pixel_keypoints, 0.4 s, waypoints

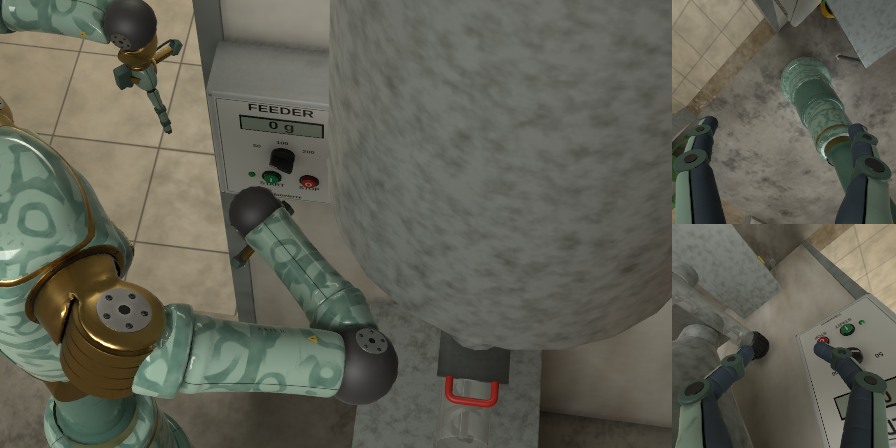R -77 25 1544, 12 22 97, -75 -61 24, 40, tips 0 -26 97, 0 25 97. L -265 -168 1579, -1 51 86, 61 69 -40, 83, tips 0 50 96, 0 -49 97. Camera 2573, 1 -51 -86

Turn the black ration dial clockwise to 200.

R412540549462530543427511543t500500500i500500500 L301240500333357500293286500
